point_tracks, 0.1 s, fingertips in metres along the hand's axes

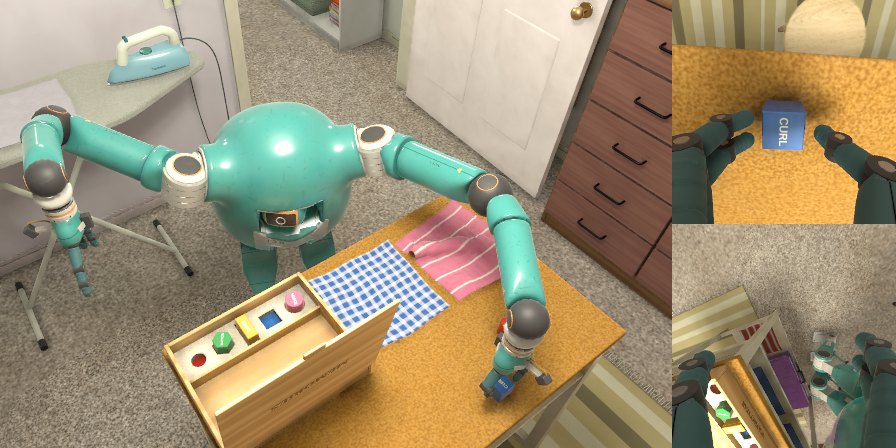R -537 87 1219, 4 74 67, -28 -64 72, 126, tips 0 -75 146, 12 74 147, -12 74 147. L 345 329 1178, 1 68 74, -81 44 -39, 56, tips 0 37 146, 12 -36 147, -12 -36 147. Base. Camera 1136, 0 -67 -74
0: (66.3, 222.3, 1.139)
1: (85.0, 287.9, 1.167)
2: (87.2, 241.2, 1.272)
3 thumb: (0.000, -0.075, 0.146)
4 index: (0.012, 0.074, 0.147)
5 middle: (-0.012, 0.074, 0.147)
10: (513.2, 351.2, 1.090)
11: (487.6, 390.7, 1.163)
12: (512.9, 370.8, 1.193)
13 thumb: (0.000, 0.037, 0.146)
14 index: (0.012, -0.036, 0.147)
15 middle: (-0.012, -0.036, 0.147)
base: (0.000, 0.000, 0.000)

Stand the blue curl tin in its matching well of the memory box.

10: (513.0, 351.7, 1.092)
11: (488.6, 390.2, 1.166)
12: (511.6, 372.1, 1.193)
13 thumb: (0.000, 0.034, 0.146)
14 index: (0.012, -0.034, 0.147)
15 middle: (-0.012, -0.034, 0.147)
